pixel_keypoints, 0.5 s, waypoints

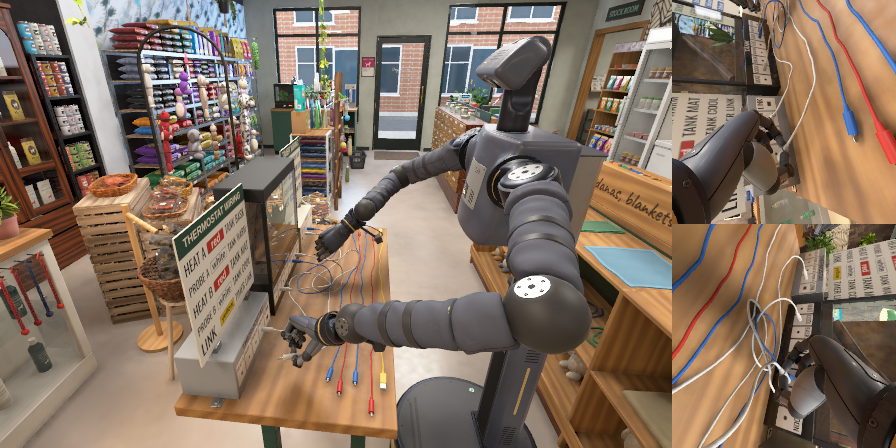R -52 116 1154, -56 58 59, -47 36 -80, 1, tips 18 36 106, 19 58 108, 6 45 62, -10 43 56, -22 42 51. L -102 299 753, -61 77 16, 27 40 -87, 1, tips 18 -36 107, 19 -58 108, 7 -45 62, -10 -43 56, -22 -42 51. Base. Camera 1526, 0 -91 -41

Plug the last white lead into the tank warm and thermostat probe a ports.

R501521485480551477479553484t502509495i502492495m500500501r499501499l500500500 L483641490450699504450692497t501490494i502510494m500500500r500499499l500500499 B500500500
